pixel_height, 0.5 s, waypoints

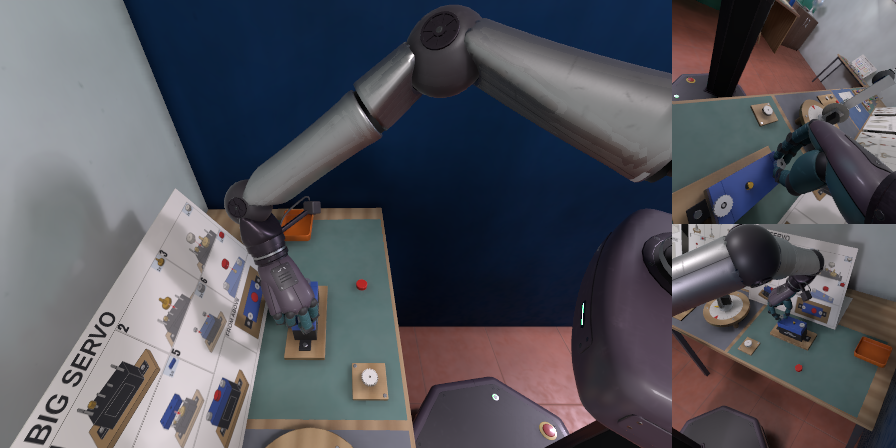R -76 524 302, 0 100 -1, 55 -1 -84, 9, tips 15 33 124, 24 56 126, 6 58 126, -10 43 56, -22 42 51. Base. Camera 616, -2 69 73, 100 3 0

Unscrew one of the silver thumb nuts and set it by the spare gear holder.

R301316091501466499491t501515495i499494498m500493497r500500500l500500500 B500500500
